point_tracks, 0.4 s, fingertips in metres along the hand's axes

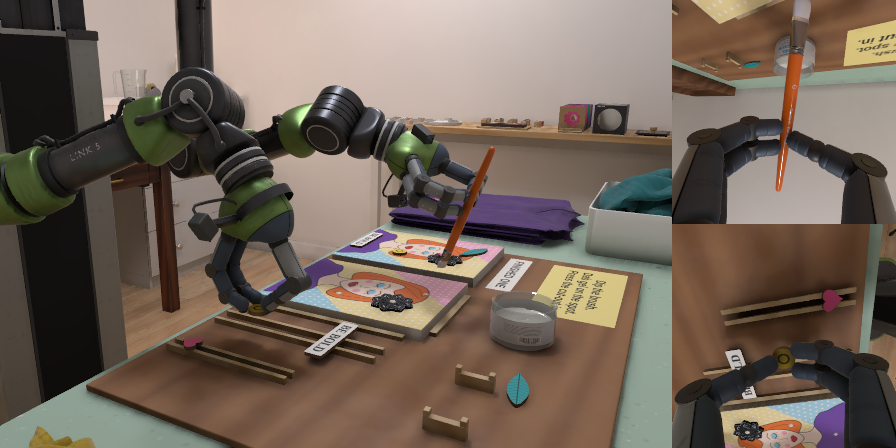R -87 99 672, -1 97 25, -83 -14 53, 11, tips 0 -14 128, 12 14 131, -12 14 131. L 166 -23 736, 50 60 -63, 84 -14 53, 3, tips 0 11 128, 12 -10 130, -12 -10 130. Base. Camera 1101, 0 -97 -25
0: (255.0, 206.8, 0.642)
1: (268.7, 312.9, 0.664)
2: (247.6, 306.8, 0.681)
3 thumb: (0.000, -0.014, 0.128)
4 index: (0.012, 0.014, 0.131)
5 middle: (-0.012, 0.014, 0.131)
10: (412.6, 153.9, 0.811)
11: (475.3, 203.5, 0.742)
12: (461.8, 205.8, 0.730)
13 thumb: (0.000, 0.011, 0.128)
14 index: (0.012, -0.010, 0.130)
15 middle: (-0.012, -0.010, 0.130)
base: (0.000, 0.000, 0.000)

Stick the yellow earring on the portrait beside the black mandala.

0: (314.8, 190.1, 0.731)
1: (322.2, 283.1, 0.756)
2: (309.4, 280.1, 0.767)
3 thumb: (0.000, -0.006, 0.123)
4 index: (0.012, 0.008, 0.127)
5 middle: (-0.012, 0.007, 0.127)
10: (479.3, 142.7, 0.795)
11: (524.7, 214.2, 0.737)
12: (511.4, 215.7, 0.730)
13 thumb: (0.000, 0.002, 0.124)
14 index: (0.012, 0.002, 0.121)
15 middle: (-0.012, 0.001, 0.123)
